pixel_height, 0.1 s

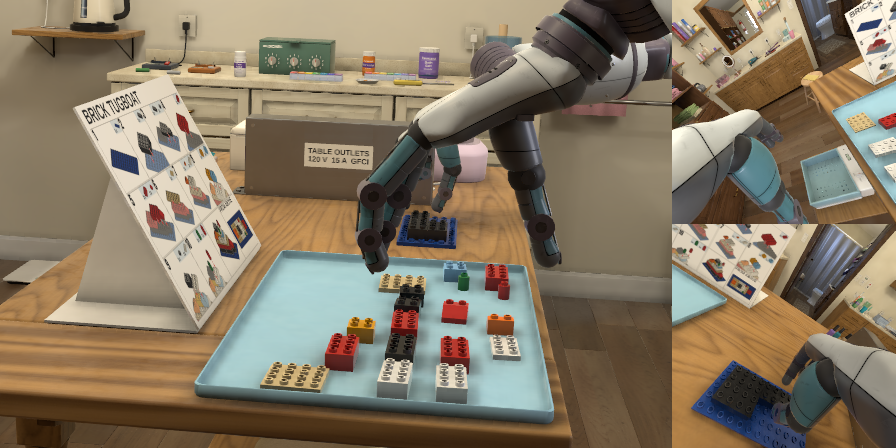R 159 385 1858, -2 100 -1, -99 -1 13, 19, tips 21 31 152, 22 86 154, 9 55 78. L 112 223 895, 0 100 0, 100 0 7, 119, tips 22 14 152, 30 -130 154, 6 -130 154. Base. Camera 438, 1 23 97, 100 -4 0

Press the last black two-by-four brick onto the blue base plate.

R421190070500500500502t500498500i499500500m500499507 L461246215 B500500500
